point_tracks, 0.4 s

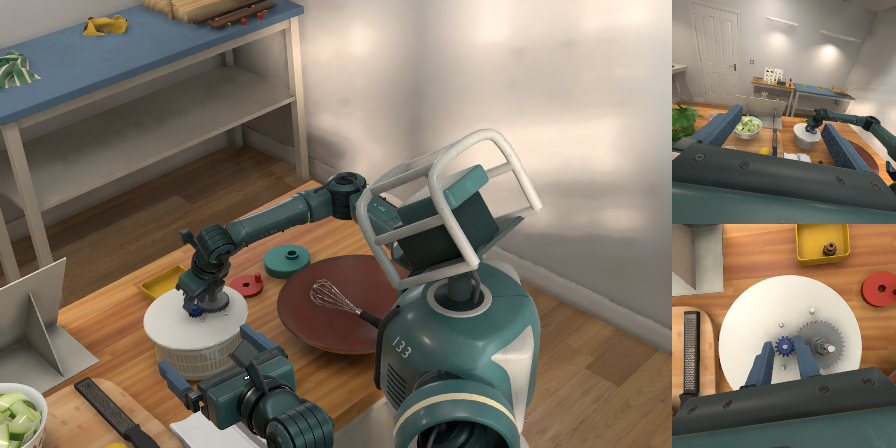R -304 166 1958, -31 61 73, 60 -46 65, 29. L -165 166 1182, -60 -35 72, 80 -32 51, 110. Base. Camera 1345, -5 -84 -55
0: (205.3, 268.2, 1.871)
1: (185.5, 306.4, 1.942)
2: (201.4, 294.6, 1.974)
10: (257.2, 396.7, 1.095)
11: (249.6, 332.2, 1.215)
12: (162.3, 371.9, 1.148)
base: (0.000, 0.000, 0.000)

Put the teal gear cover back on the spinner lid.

0: (205.3, 239.5, 1.845)
1: (185.3, 279.2, 1.917)
2: (201.6, 267.7, 1.948)
10: (257.4, 396.8, 1.095)
11: (249.8, 332.3, 1.215)
12: (162.5, 371.9, 1.148)
